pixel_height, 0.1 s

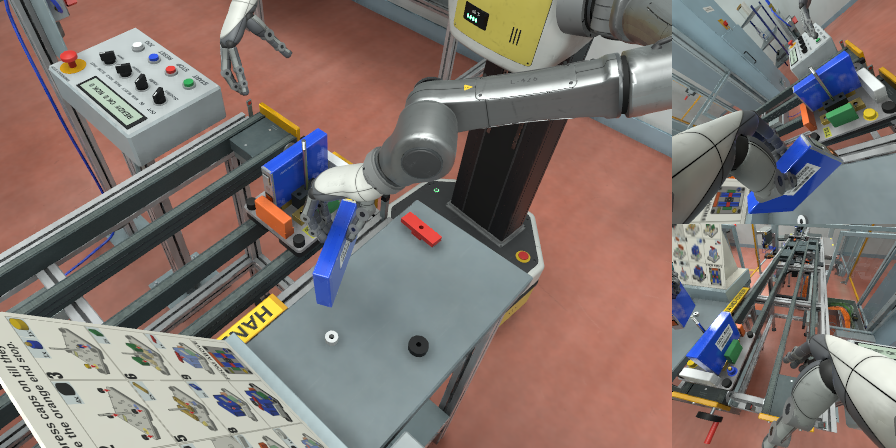R -145 642 925, 49 85 -19, -74 30 -60, 104, tips 9 -10 133, 25 112 135, 7 113 135, -11 113 131. L 4 648 515, -6 99 -14, 92 0 -40, 20, tips 15 -30 134, 21 -67 135, 7 -66 135, -12 -65 131. Base. Camera 815, 0 78 63, 100 0 0

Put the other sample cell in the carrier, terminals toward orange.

R264069173500500500500 L336216184499481501485t504456479i500525489m499515493r500505498 B500500500
